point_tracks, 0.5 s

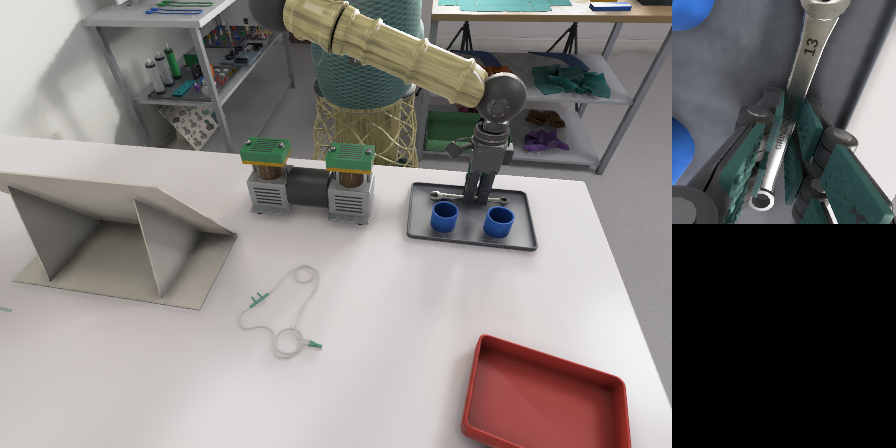R 315 -67 862, 6 71 70, 22 -69 69, 13. Base. Camera 603, -5 -70 -71
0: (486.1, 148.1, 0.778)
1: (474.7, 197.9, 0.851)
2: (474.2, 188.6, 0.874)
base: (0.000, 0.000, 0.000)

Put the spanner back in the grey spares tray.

0: (486.3, 148.4, 0.777)
1: (474.7, 199.6, 0.847)
2: (474.1, 187.0, 0.877)
